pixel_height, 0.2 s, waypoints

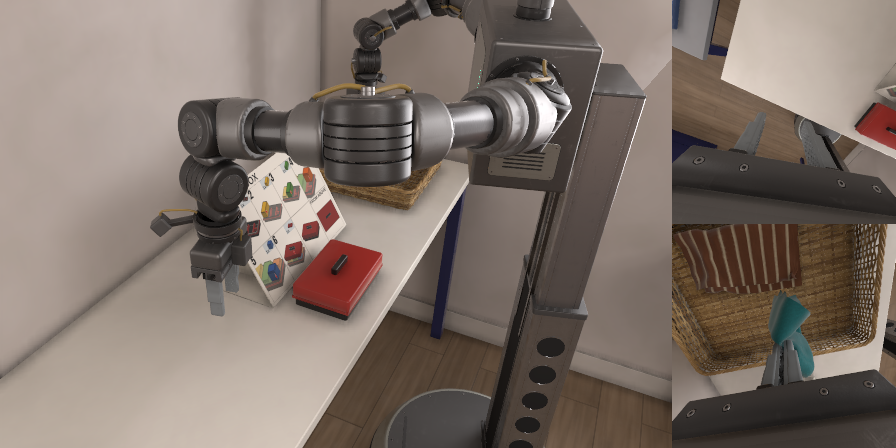R 106 765 1756, 0 100 0, 91 0 -42, 3. L -161 616 737, 0 100 0, 23 0 97, 50. Base. Camera 977, 1 54 84, 100 -2 0

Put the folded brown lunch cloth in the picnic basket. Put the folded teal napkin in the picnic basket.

R363141157500500501497 L224295360 B500500500
